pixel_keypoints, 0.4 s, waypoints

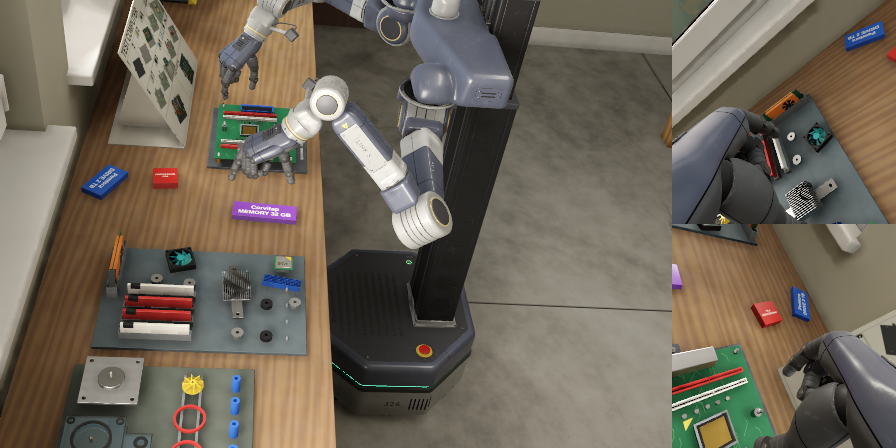R -242 -332 2057, -11 75 66, -74 38 -56, 45, tips 15 4 124, 15 86 126, 6 43 75, -10 40 66, -22 39 60. L -149 -93 1661, -12 75 65, 99 5 12, 72, tips 15 13 123, 15 -106 123, 6 -43 74, -10 -40 66, -21 -39 59. Base. Camera 1293, 11 -74 -66

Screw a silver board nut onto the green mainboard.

R391267466398327465383336471t500518500i500487500m500499500r500500500l501500500 L429356500449431500400427500t500500500i500499500m500500500r500500500l501500499 B500500500
